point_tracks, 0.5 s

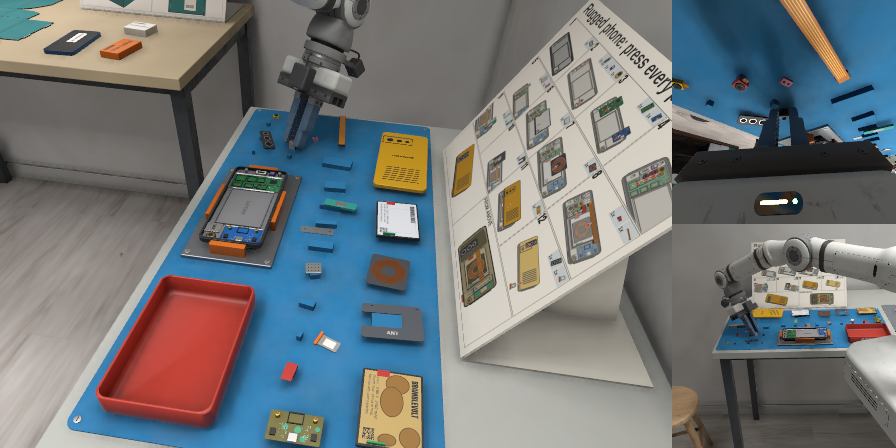R -68 -144 777, -36 90 25, 77 44 -47, 13. Camera 407, 5 -77 -64
0: (318.9, 66.2, 0.746)
1: (286.9, 133.6, 0.784)
2: (301.3, 140.5, 0.769)

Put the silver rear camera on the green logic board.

0: (318.9, 60.0, 0.732)
1: (288.3, 129.0, 0.776)
2: (302.1, 135.7, 0.764)
